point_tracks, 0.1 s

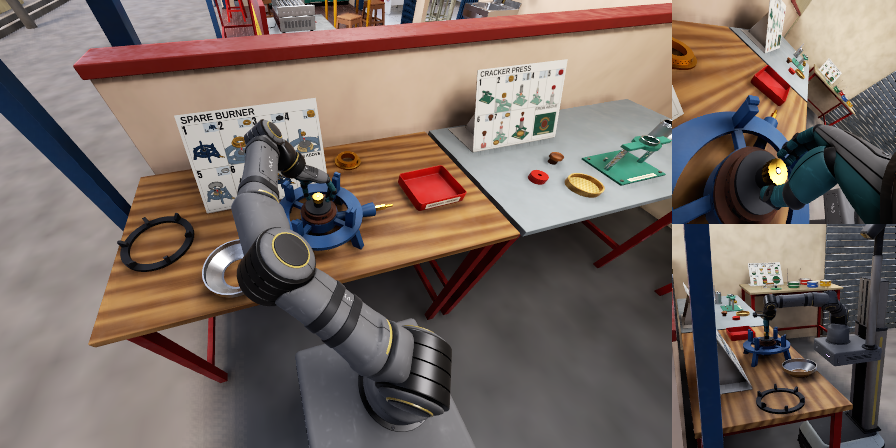R -49 -75 704, 0 63 77, 100 -4 4, 38, tips 13 14 105, 18 65 105, 3 65 105. Base. Camera 1455, 0 -64 -77
0: (314.5, 159.5, 0.611)
1: (306.4, 196.0, 0.703)
2: (327.7, 195.2, 0.705)
3: (0.013, 0.014, 0.105)
4: (0.018, 0.065, 0.105)
5: (0.003, 0.065, 0.105)
base: (0.000, 0.000, 0.000)

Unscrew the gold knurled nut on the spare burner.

0: (314.5, 159.5, 0.611)
1: (308.4, 195.9, 0.703)
2: (325.8, 195.2, 0.705)
3: (0.013, 0.020, 0.105)
4: (0.018, 0.060, 0.105)
5: (0.003, 0.060, 0.105)
